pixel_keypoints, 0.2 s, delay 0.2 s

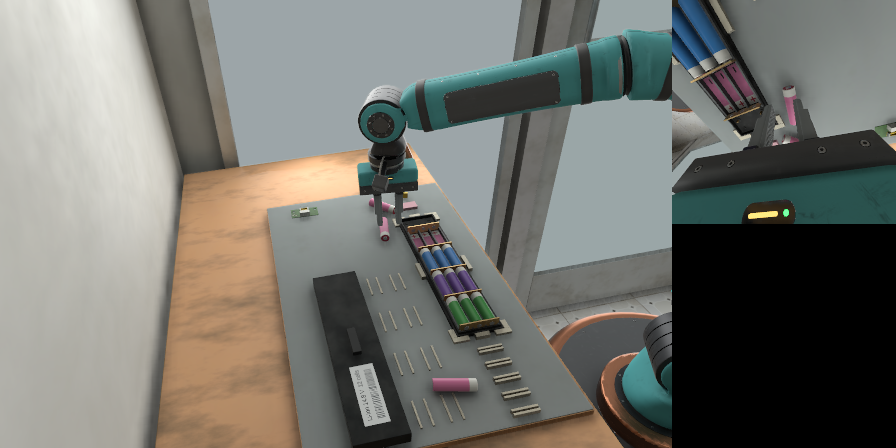R 108 -13 1018, 9 81 58, -100 9 4, 27. Camera 648, -6 -81 -58

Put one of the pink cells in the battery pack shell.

R547411514558487514536488514
